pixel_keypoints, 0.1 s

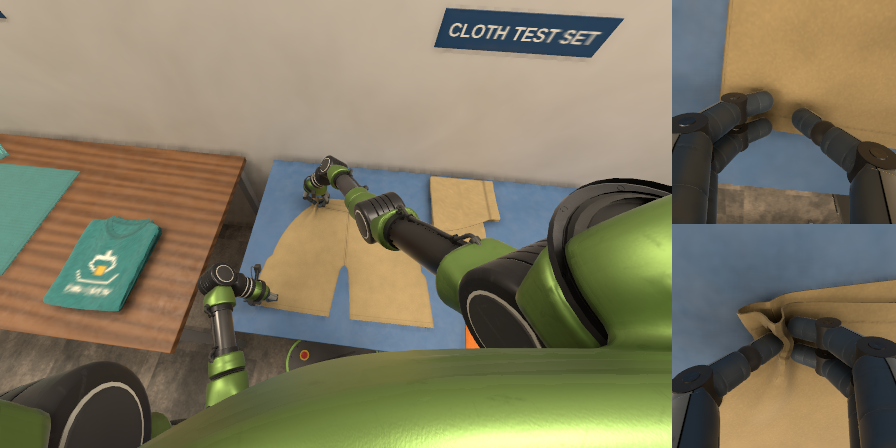R -79 -89 1065, 0 47 88, 99 11 -5, 5, tips 0 -10 141, 12 12 143, -12 12 144. L -248 259 874, 0 47 88, 100 6 -3, 14, tips 0 15 144, 12 -17 146, -12 -16 146. Base. Head -15 62. Camera 1715, 0 -47 -88

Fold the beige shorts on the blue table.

R479441501479467501482467501t500520488i500484493m500483493 L419598501432611501426610500t500499500i500500501m500501500 B500500500
